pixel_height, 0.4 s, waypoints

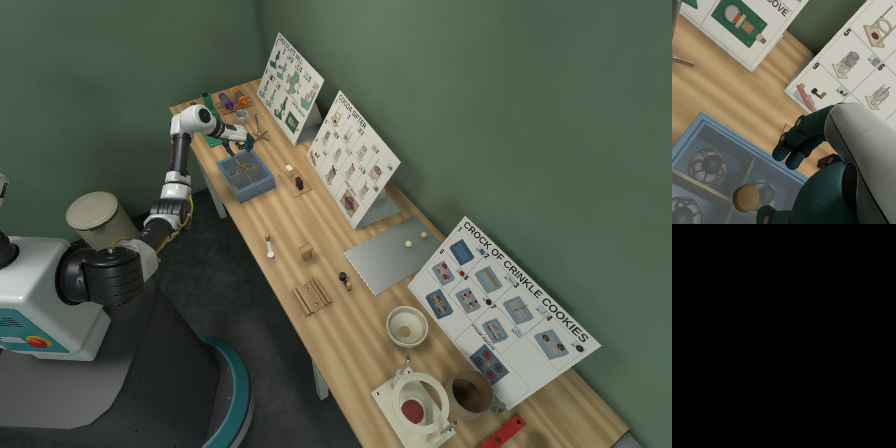R -343 918 1022, 0 100 2, 84 -1 55, 40, tips 15 20 124, 23 75 125, 7 75 125, -10 40 66, -21 39 59. Base. Camera 1072, 0 80 60, 100 0 0

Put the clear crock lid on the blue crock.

R237145175500500500500t500500500i500501500m500500500r500500500l500500500 B500500500
